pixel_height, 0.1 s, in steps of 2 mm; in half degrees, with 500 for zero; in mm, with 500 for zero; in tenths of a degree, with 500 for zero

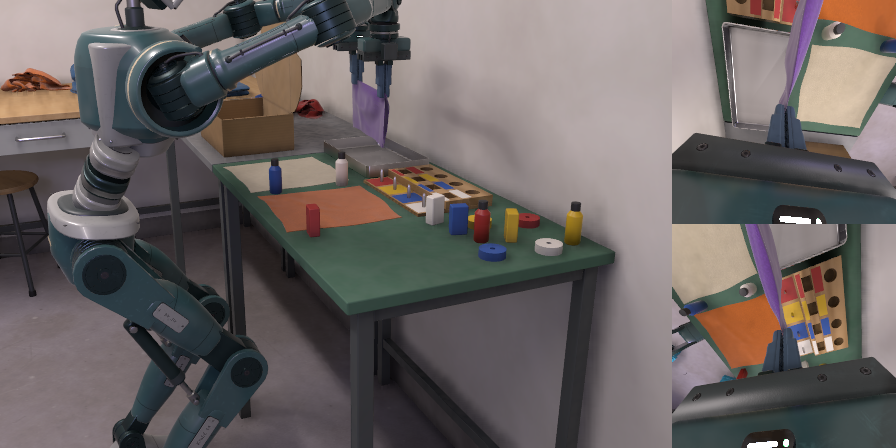R 105 295 1698, 0 100 0, 96 0 28, 2. L 49 293 1880, 0 100 0, -96 0 -29, 2. Base. Camera 1305, 0 34 94, 100 1 0

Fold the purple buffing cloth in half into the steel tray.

R382091505500500500498 L356078506500500500498 B505512498
